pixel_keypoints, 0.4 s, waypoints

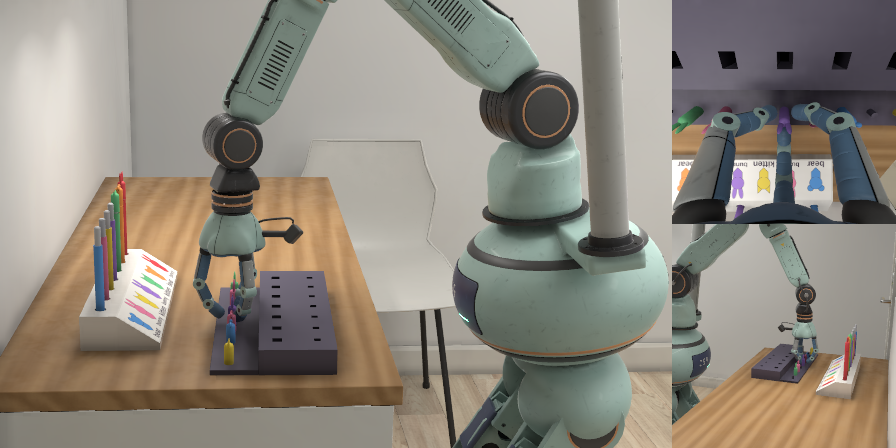R -154 125 1568, -3 97 26, -44 22 -87, 21, tips 0 -18 146, 16 9 147, -16 9 147. Base. Camera 558, 2 -97 -26

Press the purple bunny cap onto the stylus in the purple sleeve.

R396511501400624495393630507t500508500i493496500m508496500
